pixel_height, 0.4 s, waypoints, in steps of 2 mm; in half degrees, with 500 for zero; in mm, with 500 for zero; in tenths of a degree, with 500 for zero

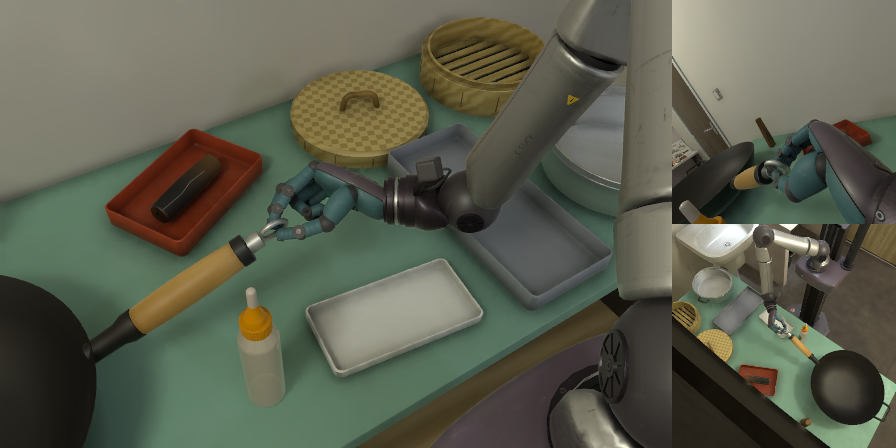R -69 575 527, -82 34 -46, -55 -26 80, 4, tips 16 30 122, 23 47 123, 6 50 123, -10 40 64, -21 39 58. Base. Camera 1620, 0 74 67, 100 -1 0

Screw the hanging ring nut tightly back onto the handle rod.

R277222522482507490496t502521494i496488496m499486495r500500496l501501496 B500500500
